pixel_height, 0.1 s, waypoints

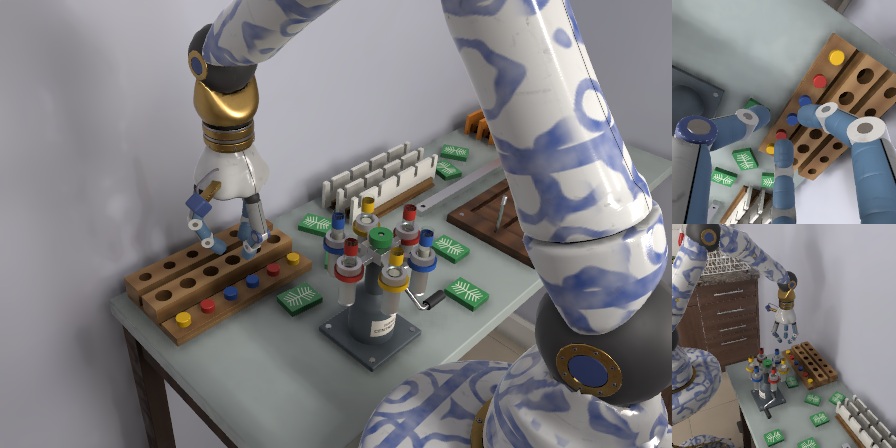R -108 491 636, 1 100 0, -70 1 72, 28, tips 0 -22 147, 19 11 147, -19 11 147. Base. Camera 653, 3 58 81, 100 -5 0

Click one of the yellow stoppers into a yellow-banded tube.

R189282091500499501500t500500500i500500500m500499500 B501501500
